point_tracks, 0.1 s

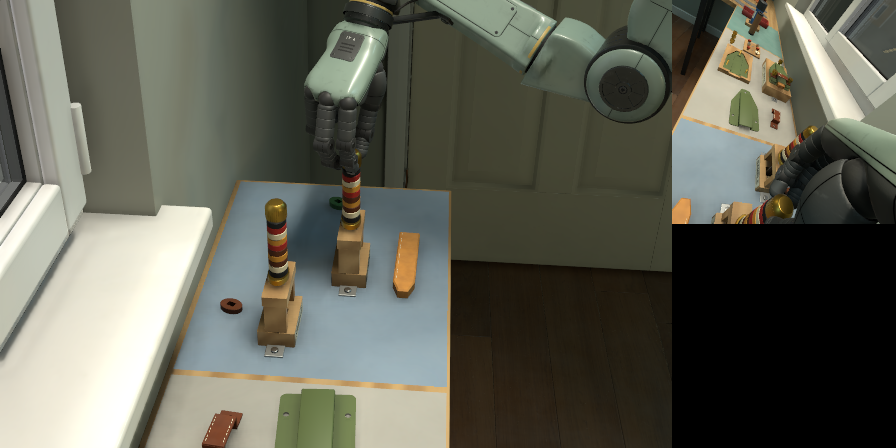R 21 -92 1297, 0 84 54, -52 46 -72, 18, tips 20 38 148, 30 75 149, 8 75 149, -13 49 76. Camera 813, 0 -84 -54
0: (352.0, 67.9, 1.233)
1: (358.4, 146.9, 1.311)
2: (343.6, 158.8, 1.284)
3: (0.020, 0.038, 0.148)
4: (0.030, 0.075, 0.149)
5: (0.008, 0.075, 0.149)
6: (-0.013, 0.049, 0.076)

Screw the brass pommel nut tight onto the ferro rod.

0: (352.3, 67.4, 1.232)
1: (356.6, 149.3, 1.304)
2: (346.1, 155.3, 1.290)
3: (0.021, 0.058, 0.141)
4: (0.029, 0.064, 0.146)
5: (0.008, 0.065, 0.145)
6: (-0.013, 0.049, 0.073)
